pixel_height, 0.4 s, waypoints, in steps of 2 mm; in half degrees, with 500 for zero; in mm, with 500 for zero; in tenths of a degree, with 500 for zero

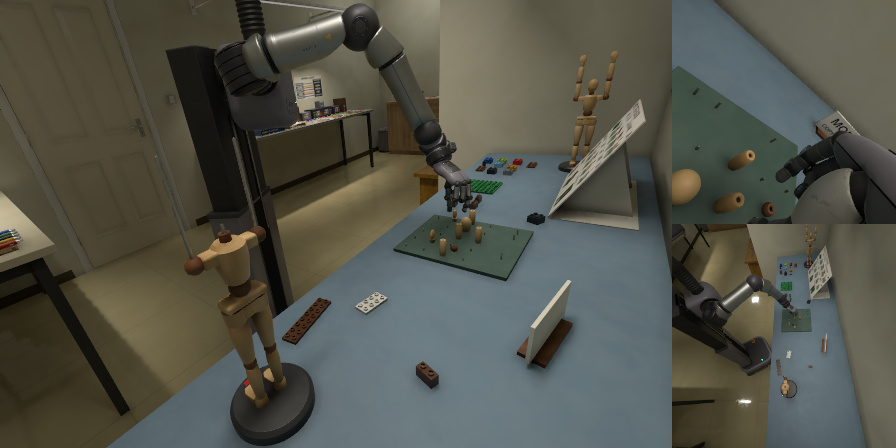R 273 318 754, 0 100 0, 44 0 -90, 24, tips 12 14 105, 13 64 106, 6 37 62, -9 34 55. Base. Camera 1143, -5 40 91, 99 12 0

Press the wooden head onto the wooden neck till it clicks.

R466212392500498500499t500500500i500499500m500500500r500500500 B500500500
